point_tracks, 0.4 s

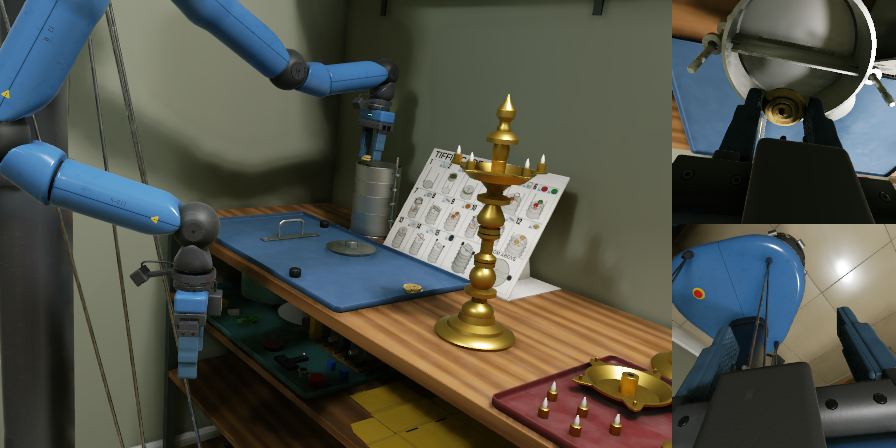R -240 219 1095, -9 97 23, 11 24 -96, 94. L 93 -189 1815, -17 97 17, 58 24 -78, 42. Base. Camera 1308, 8 -97 -24
0: (192.5, 286.7, 1.067)
1: (193.3, 341.1, 1.150)
2: (186.0, 371.1, 1.040)
10: (377.1, 110.3, 1.795)
11: (376.1, 155.9, 1.791)
12: (362.1, 152.3, 1.839)
base: (0.000, 0.000, 0.000)

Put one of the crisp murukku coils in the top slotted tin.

0: (192.4, 286.8, 1.067)
1: (193.3, 341.1, 1.150)
2: (186.0, 371.2, 1.040)
10: (377.5, 115.4, 1.795)
11: (376.4, 160.9, 1.792)
12: (362.7, 157.4, 1.838)
